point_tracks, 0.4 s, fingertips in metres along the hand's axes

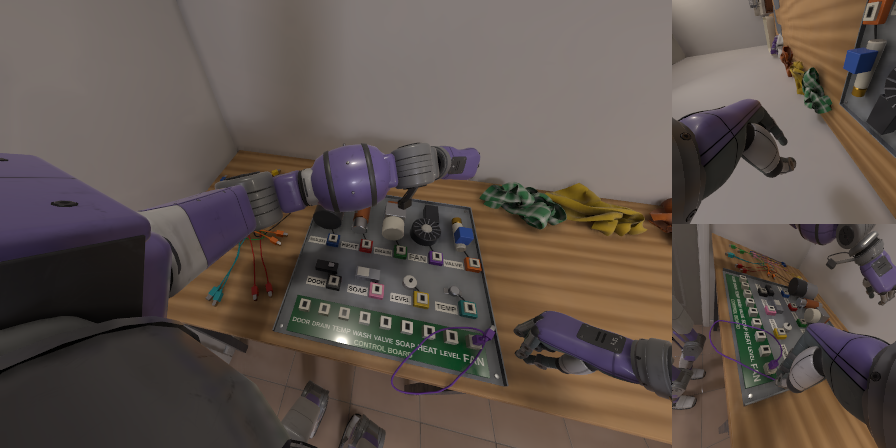R 337 232 400, -7 65 75, -60 -63 49, 0, tips 14 38 125, 18 50 125, 6 44 73, -10 41 65. L 280 -151 554, 23 -41 88, -97 -14 19, 12, tips 15 -27 124, 15 -66 125, 7 -43 75, -10 -41 66. Base. Head 28 52. Camera 1406, 0 -61 -79
0: (585.4, 334.6, 0.309)
1: (529.9, 358.5, 0.395)
2: (518.5, 348.2, 0.404)
3 thumb: (0.014, 0.038, 0.125)
4 index: (0.018, 0.050, 0.125)
5 middle: (0.006, 0.044, 0.073)
6 ring: (-0.010, 0.041, 0.065)
10: (461.2, 171.7, 0.448)
11: (441.5, 161.2, 0.557)
12: (455.4, 162.4, 0.551)
13 thumb: (0.015, -0.027, 0.124)
14 index: (0.015, -0.066, 0.125)
15 middle: (0.007, -0.043, 0.075)
16 ring: (-0.010, -0.041, 0.066)
base: (0.000, 0.000, 0.000)
head: (0.487, 0.911)

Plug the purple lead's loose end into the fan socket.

0: (530.6, 355.1, 0.318)
1: (494.9, 376.2, 0.401)
2: (475.3, 364.6, 0.412)
3 thumb: (0.015, 0.027, 0.124)
4 index: (0.015, 0.066, 0.126)
6 ring: (-0.010, 0.041, 0.066)
10: (461.2, 171.7, 0.448)
11: (441.5, 161.2, 0.557)
12: (455.3, 162.4, 0.551)
